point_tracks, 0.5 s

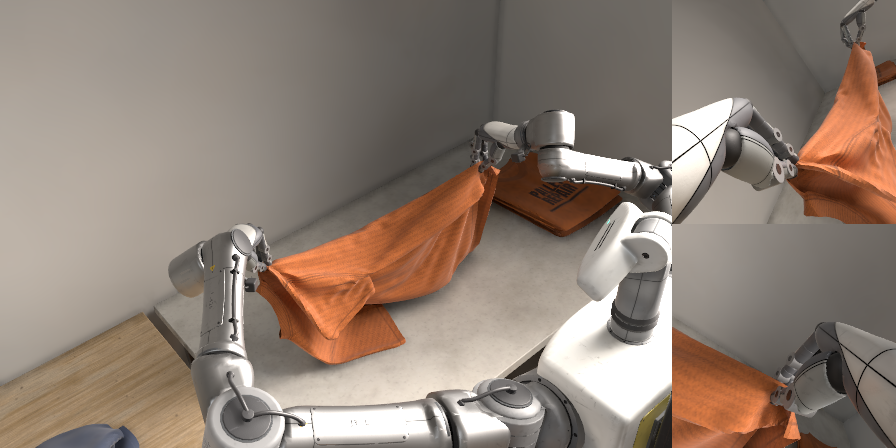R 336 -142 1581, -19 59 78, -60 -70 38, 0, tips 17 40 135, 25 55 136, 8 57 136, -11 52 131. L -148 77 1353, 22 45 87, -26 88 -40, 0, tips 17 -43 135, 26 -55 136, 7 -51 135, -11 -51 131. Base. Camera 1195, -8 -80 -60
0: (496.8, 126.9, 1.487)
1: (480.5, 165.6, 1.577)
2: (474.7, 160.0, 1.584)
3: (0.017, 0.040, 0.135)
4: (0.025, 0.055, 0.136)
5: (0.008, 0.057, 0.136)
6: (-0.011, 0.052, 0.131)
10: (241.2, 235.4, 1.249)
11: (259.9, 265.8, 1.349)
12: (262.9, 256.8, 1.357)
13: (0.017, -0.043, 0.135)
14: (0.026, -0.055, 0.136)
15: (0.007, -0.051, 0.135)
16: (-0.011, -0.051, 0.131)
base: (0.000, 0.000, 0.000)

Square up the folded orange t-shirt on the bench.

0: (516.8, 99.7, 1.439)
1: (494.9, 139.3, 1.531)
2: (488.7, 133.4, 1.537)
3: (0.023, 0.083, 0.112)
4: (0.019, 0.030, 0.123)
5: (0.006, 0.044, 0.128)
6: (-0.011, 0.051, 0.131)
10: (250.5, 215.6, 1.180)
11: (270.5, 246.3, 1.283)
12: (273.4, 236.8, 1.290)
13: (0.023, -0.084, 0.113)
14: (0.018, -0.030, 0.123)
15: (0.005, -0.041, 0.128)
